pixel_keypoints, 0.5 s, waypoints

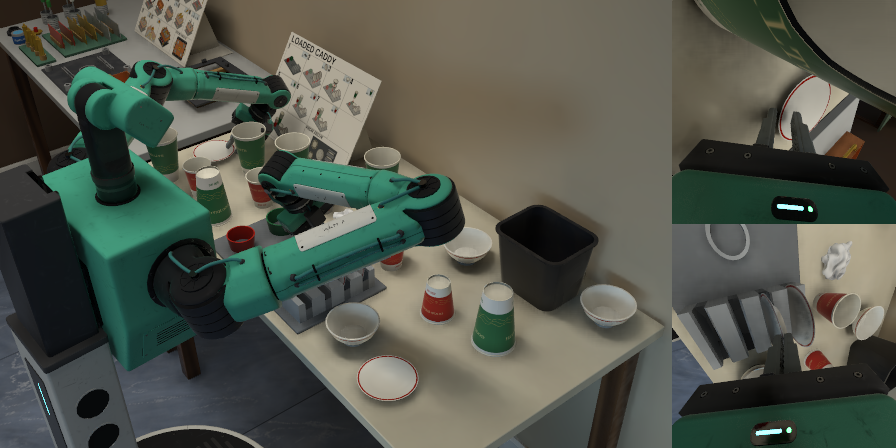R -23 34 1745, 41 65 64, 71 -67 22, 2. L -289 -220 2312, -59 67 44, -80 -45 -40, 20. Camera 1191, -5 -81 -59

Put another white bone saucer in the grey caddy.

R465472503482537502495518504 L418340501392383502398388499
